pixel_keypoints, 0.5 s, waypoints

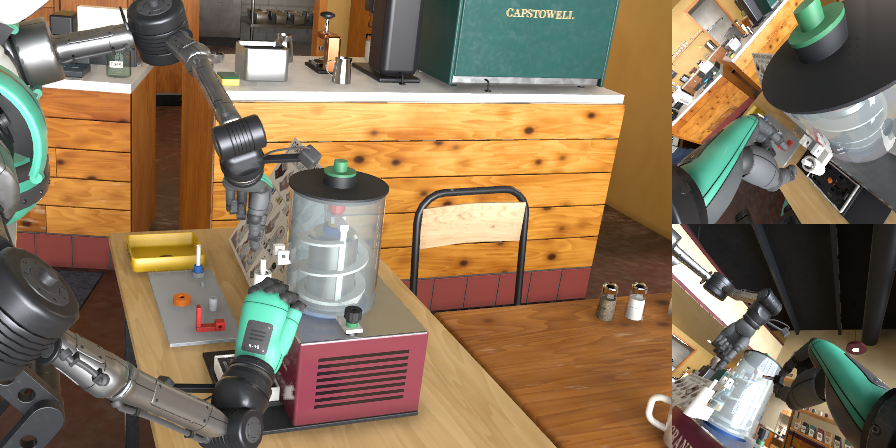R -80 103 1163, 25 -19 95, 12 -97 -23, 2, tips 15 36 124, 16 60 125, 7 45 62, -10 43 56, -22 42 51. L -127 22 1347, -6 93 37, -6 36 -93, 13, tips 15 -27 124, 16 -67 125, 6 -43 74, -10 -40 66, -21 -39 59. Base. Camera 790, 8 -93 -36

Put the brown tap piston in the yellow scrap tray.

R412648500441618500442600501t501512496i502487496m500500500r500500500l500500500 L430422496427535495429523496t500500500i500500500m500500500r500500500l500500500
